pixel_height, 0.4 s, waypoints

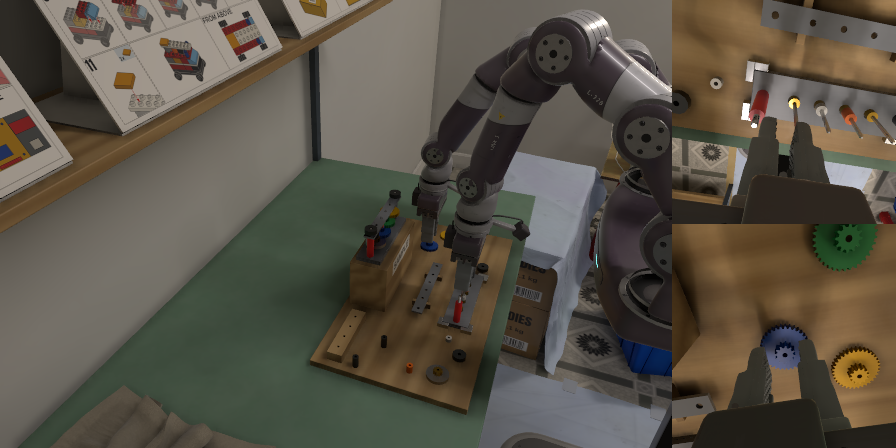R 220 736 1101, 0 100 0, 39 0 92, 24. L 246 679 847, -1 100 0, 39 0 92, 13. Base. Camera 789, 0 54 84, 100 1 0

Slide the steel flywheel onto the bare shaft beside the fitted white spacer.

R428233054500500501500 L458307108500499500511 B500500500
